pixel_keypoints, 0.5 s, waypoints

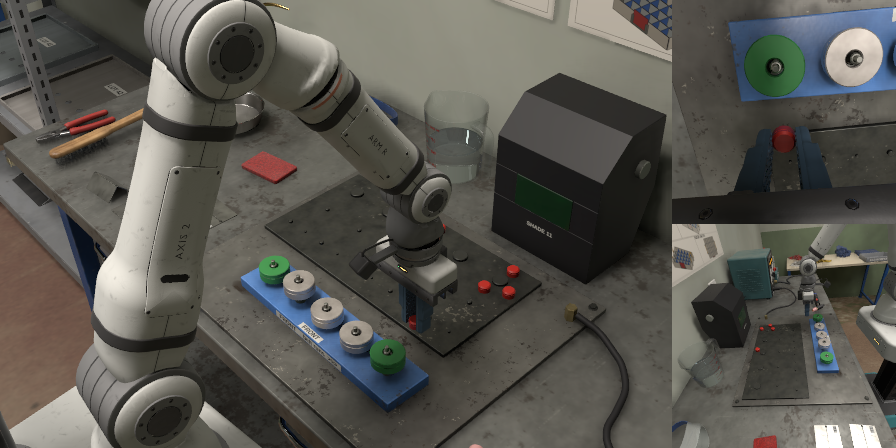R 113 132 1171, 6 79 61, -64 -44 63, 19. Base. Camera 1823, -5 -79 -61

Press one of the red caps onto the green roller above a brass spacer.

R548560467555666474545654464 B500500500
